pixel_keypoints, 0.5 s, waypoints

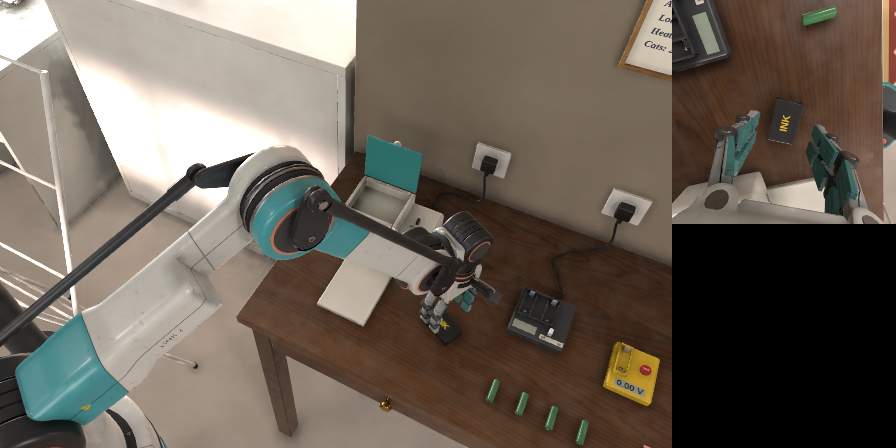R 233 181 1225, 1 62 78, -83 45 -34, 76. Camera 1932, -1 -62 -78

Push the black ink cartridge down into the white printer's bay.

R613601533621629529589660532
